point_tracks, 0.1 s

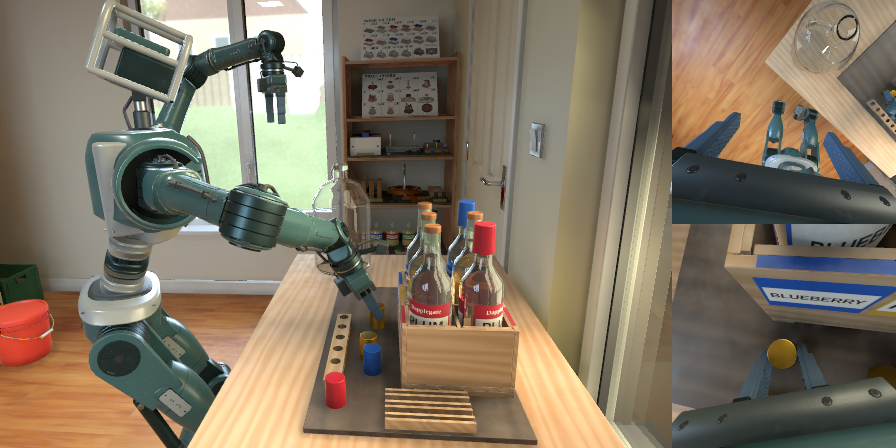R 88 193 1021, 47 81 35, 24 26 -93, 34. L -175 -306 1321, 3 96 26, 38 23 -89, 110. Base. Camera 509, -3 -96 -26
0: (349.5, 267.3, 0.979)
1: (370.4, 303.5, 1.046)
2: (377.9, 314.0, 0.996)
10: (272.2, 74.8, 1.289)
11: (281.2, 118.7, 1.263)
12: (269.3, 117.6, 1.379)
base: (0.000, 0.000, 0.000)

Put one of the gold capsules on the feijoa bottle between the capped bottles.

0: (349.3, 257.4, 0.973)
1: (370.5, 294.6, 1.039)
2: (377.8, 304.2, 0.991)
